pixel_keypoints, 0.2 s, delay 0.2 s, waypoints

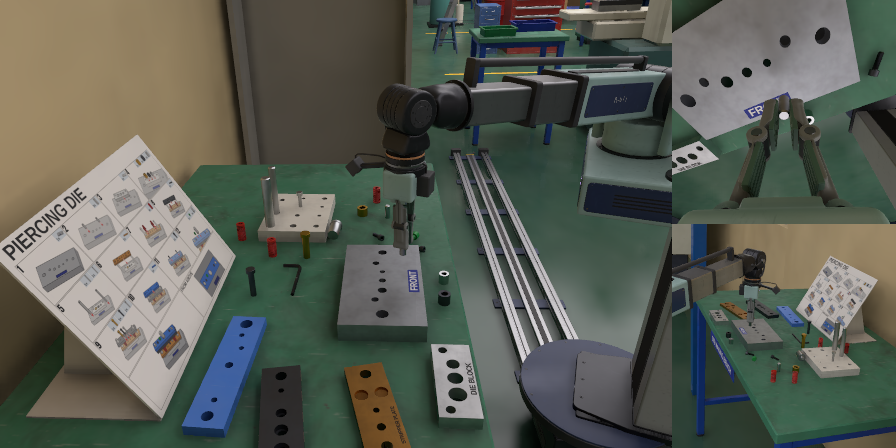R 118 24 928, 4 88 46, 45 -43 78, 11. Base. Camera 556, -4 -89 -46

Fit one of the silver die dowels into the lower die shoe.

R539460418537566425543554422 B500500500
